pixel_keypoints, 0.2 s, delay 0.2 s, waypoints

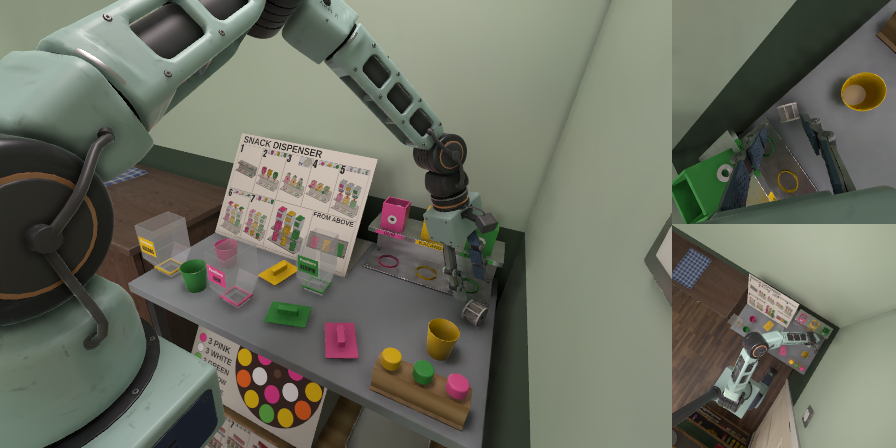R 272 115 675, 35 84 41, -74 52 -43, 60. Base. Camera 506, 5 -88 -48

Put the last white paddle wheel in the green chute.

R620541530641592528619627529 B500500500
